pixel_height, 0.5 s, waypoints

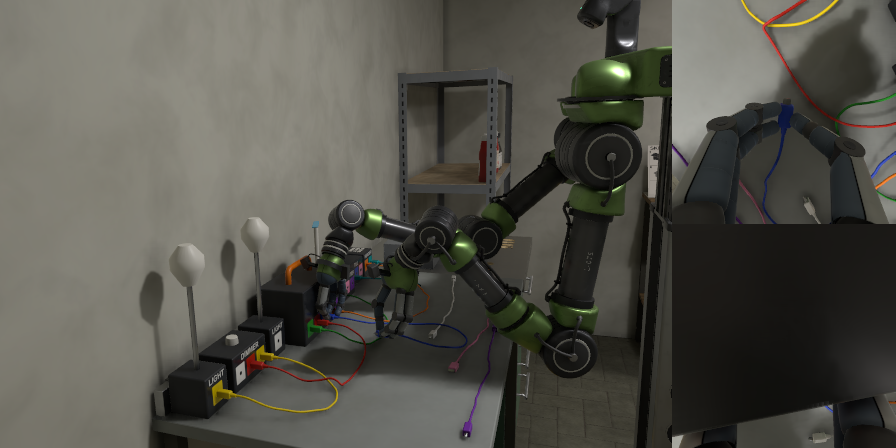R -34 482 1285, -7 99 11, 46 -7 88, 14, tips 0 -14 144, 12 15 147, -12 18 146. L 83 444 1080, -30 94 -17, -49 0 87, 9, tips 0 15 144, 12 -11 145, -12 -11 145. Base. Camera 526, -1 20 98, 100 4 0

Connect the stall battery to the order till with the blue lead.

R336305065503500510500t500501500i500502500m500499500 L384328082500500500491t500467480i500530482m500529483 B500500500
